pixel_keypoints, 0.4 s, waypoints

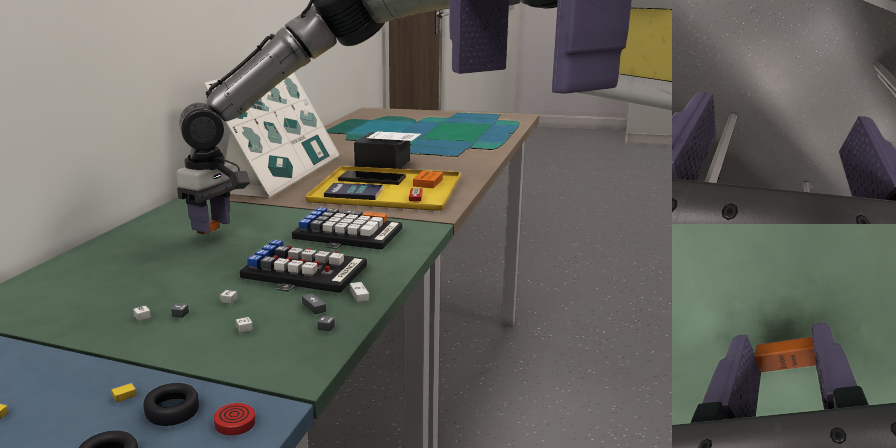R -228 -7 1273, 3 94 33, -57 29 -77, 41. L 118 -101 431, 3 94 33, -38 -29 88, 94. Camera 1207, -4 -94 -33

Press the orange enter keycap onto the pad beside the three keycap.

R394373466405467468395480465 L701069501
